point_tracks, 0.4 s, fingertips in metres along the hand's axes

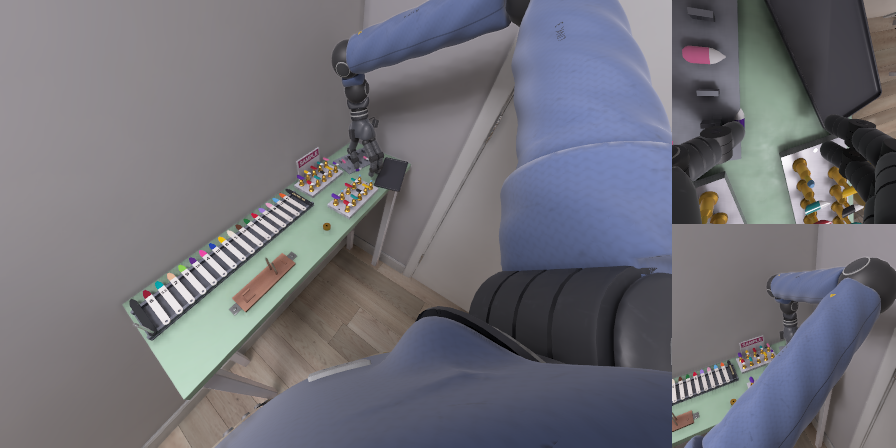R 113 -222 873, 17 79 59, 58 40 -71, 80, tips 0 -52 176, 15 50 178, -15 50 178. Base. Camera 571, 0 -64 -77
0: (360.6, 134.5, 0.802)
1: (355.7, 163.3, 0.908)
2: (372.8, 168.9, 0.837)
3 thumb: (0.000, -0.052, 0.176)
4 index: (0.015, 0.050, 0.178)
5 middle: (-0.015, 0.050, 0.178)
base: (0.000, 0.000, 0.000)

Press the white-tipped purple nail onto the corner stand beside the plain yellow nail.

0: (361.4, 134.8, 0.800)
1: (357.2, 164.2, 0.904)
2: (374.5, 169.1, 0.831)
3 thumb: (0.000, -0.052, 0.177)
